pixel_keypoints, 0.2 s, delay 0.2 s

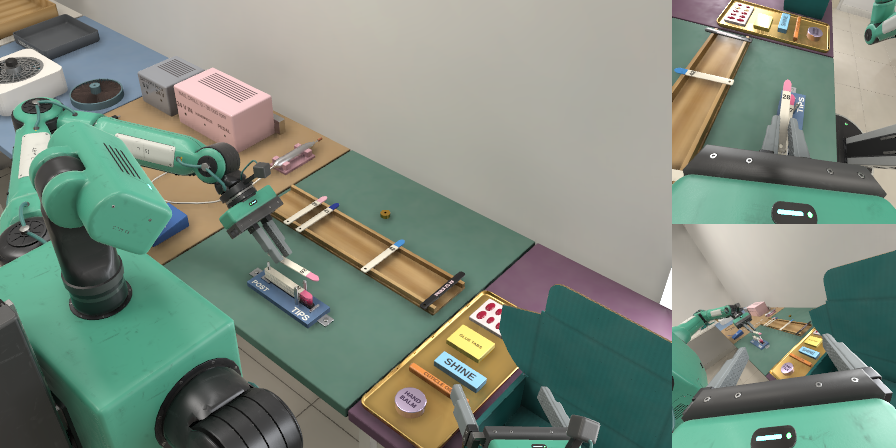R 212 221 967, -15 -50 85, 98 7 21, 110. L -104 55 1429, 58 82 2, -66 48 -58, 13. Base. Camera 1030, -3 -78 -63

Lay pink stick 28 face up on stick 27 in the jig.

R699861500 L405471505434556504444546501 B500500500
